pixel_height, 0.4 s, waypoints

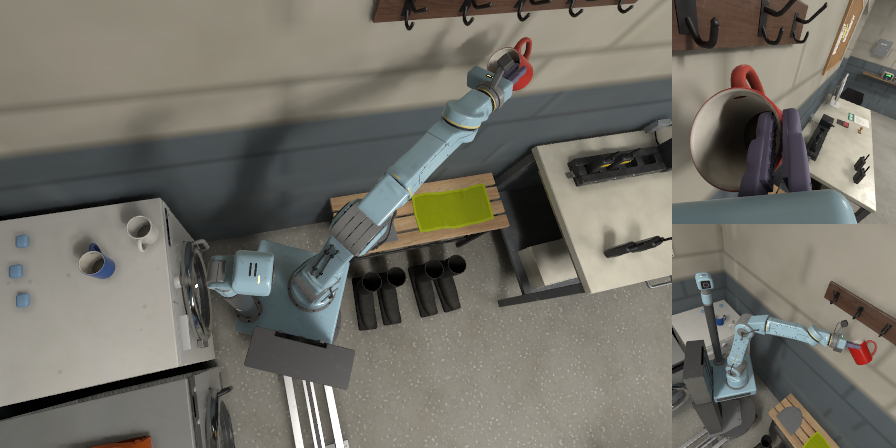R 519 707 598, 74 -12 66, 56 -43 -71, 7. Base. Camera 1446, 13 95 29, 99 -14 0

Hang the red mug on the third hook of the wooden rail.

R524054781513517486493 B500500500
